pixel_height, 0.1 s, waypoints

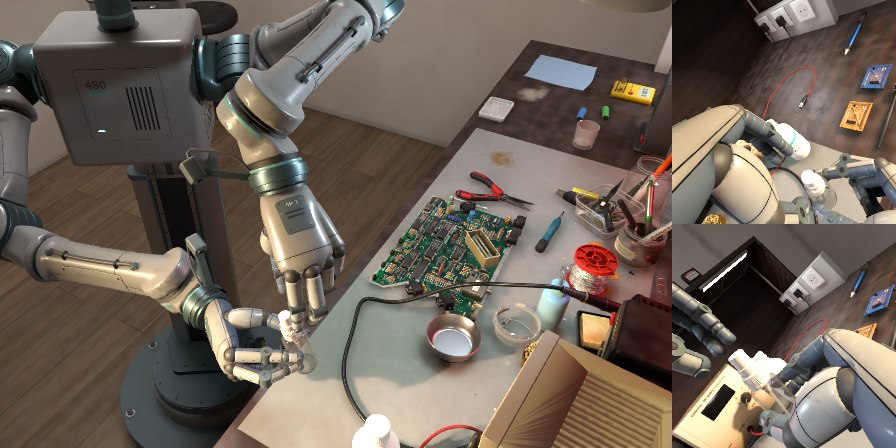R -51 587 448, 99 3 -11, -11 2 -99, 24, tips 17 27 122, 24 66 123, 6 66 122, -8 28 64, -17 30 56. L -49 502 450, -1 100 0, -45 0 89, 44, tips 15 -18 122, 24 -77 123, 6 -77 123, -8 -32 78, -18 -32 70. Camera 694, 0 65 76, 100 0 0

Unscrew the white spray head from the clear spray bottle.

R294348106500500500485t502534485i497478494m500490496r499500499l501500501 L293301191500501501501t500500500i500500500m500500500r500500500l500500501
